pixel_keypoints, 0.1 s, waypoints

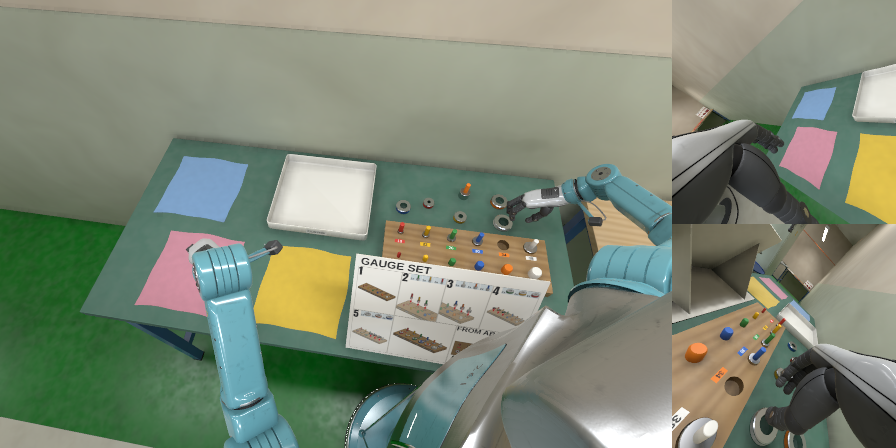R 534 -18 1031, -7 49 87, -97 -25 7, 30, tips 15 25 124, 22 69 125, 4 70 126. L -220 97 698, 2 52 85, 75 56 -36, 96, tips 15 12 123, 21 -106 124, 4 -106 125. Base. Camera 1834, -2 -52 -86

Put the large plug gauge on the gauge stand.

R673416550662459542644446550t500500500i500500500m500501499 L367530499406601499369547499 B500500500
